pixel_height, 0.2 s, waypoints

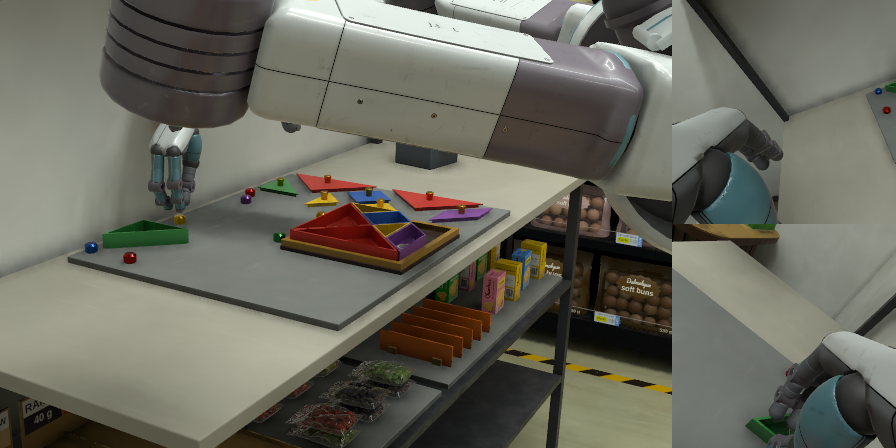R -274 459 1623, 1 100 -1, -37 0 -93, 14, tips 22 40 153, 34 75 155, 9 75 154. L -124 223 1169, 0 100 0, 99 0 -17, 119, tips 22 14 152, 30 -130 154, 6 -130 154. Camera 549, 1 30 96, 100 -2 0

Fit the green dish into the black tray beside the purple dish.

R159206070501514501501t500500500i500500499 L234116325500500500500
